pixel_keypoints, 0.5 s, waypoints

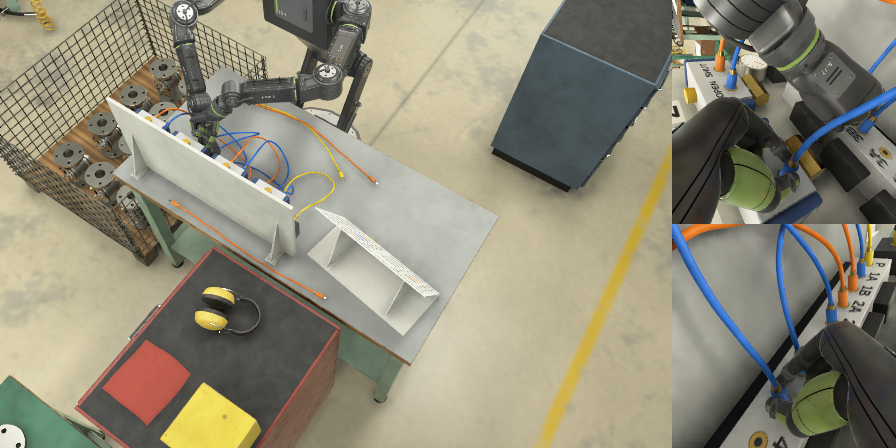R -480 -209 2024, -55 73 40, 80 60 -1, 2, tips 15 34 124, 16 58 126, 7 45 63, -10 43 56, -22 42 51. L -430 -259 1867, -20 91 37, 81 37 -46, 1, tips 13 -36 123, 16 -60 125, 7 -45 63, -10 -43 56, -22 -42 51. Base. Camera 2550, 3 -48 -88

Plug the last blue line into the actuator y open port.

R379372499363411499365413499t500499500i500501500m500500500r500500500l501499500 L372328498369383499366381497t501501500i502500500m500500501r500500500l500500500 B500500500
